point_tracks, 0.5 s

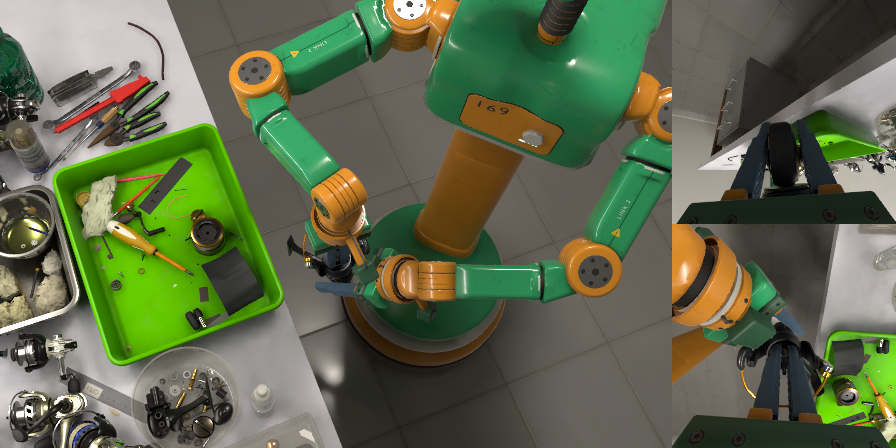R 1 51 1190, -1 37 93, -93 33 -14, 7. L -11 81 1270, -65 1 76, -42 83 -38, 32. Camera 1261, 6 -40 -92
0: (337.0, 227.6, 1.078)
1: (344.5, 254.2, 1.192)
2: (327.2, 260.4, 1.188)
10: (381.2, 277.1, 1.179)
11: (321.1, 288.4, 1.260)
12: (334.9, 260.4, 1.280)

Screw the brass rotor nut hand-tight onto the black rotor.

0: (336.6, 226.3, 1.072)
1: (344.8, 253.2, 1.186)
2: (326.6, 259.7, 1.182)
10: (381.2, 276.2, 1.177)
11: (325.4, 279.2, 1.264)
12: (330.8, 268.3, 1.271)
